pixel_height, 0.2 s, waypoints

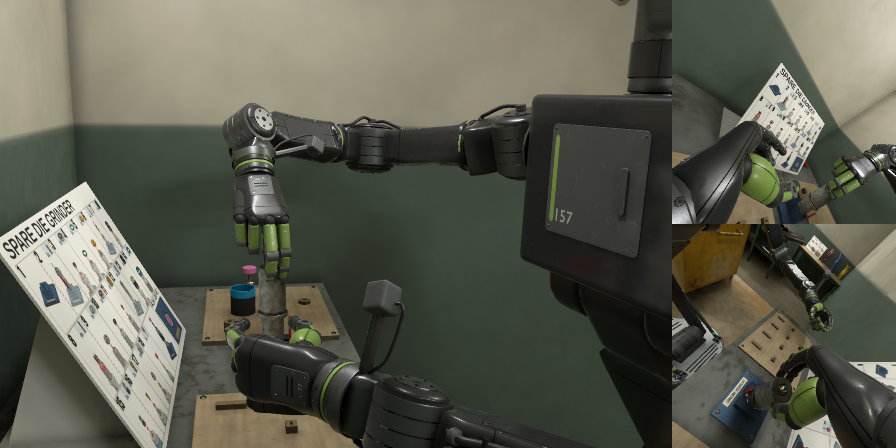R -89 257 906, 1 100 2, 28 1 -96, 32, tips 15 23 124, 24 70 126, 6 70 125, -10 41 58, -22 41 52. L -68 253 656, -15 0 99, 99 0 15, 25, tips 15 -19 124, 15 -74 125, 7 -43 74, -10 -40 66, -21 -39 59. Base. Camera 415, 0 20 98, 100 -2 0

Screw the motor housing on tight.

R271266158499551500485t503521494i498488497m500490497r500501499l500500499 L268325162500500500499t500501500i500499500m500500500r500500500l500500500
